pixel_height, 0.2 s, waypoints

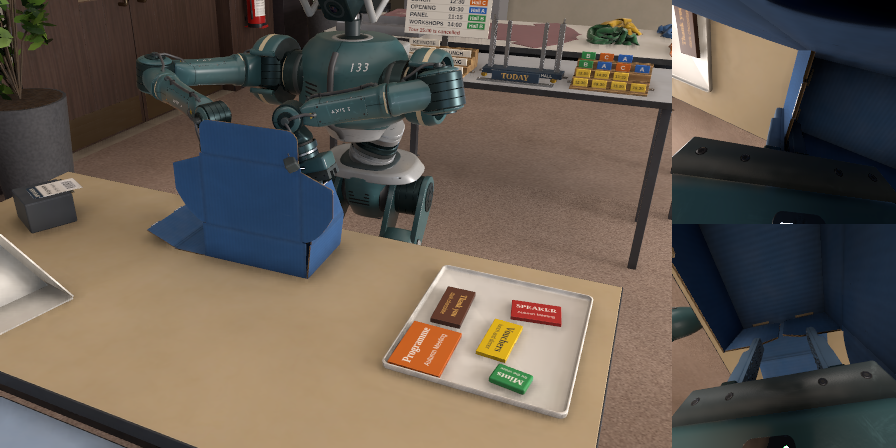R -260 623 1335, 0 100 2, -40 2 -92, 60. L -32 593 1239, 30 94 -15, -86 34 38, 3. Base. Camera 709, 0 45 89, 100 1 0

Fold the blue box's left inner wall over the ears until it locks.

R221209077502500499501 L332217107505500509498 B500500500
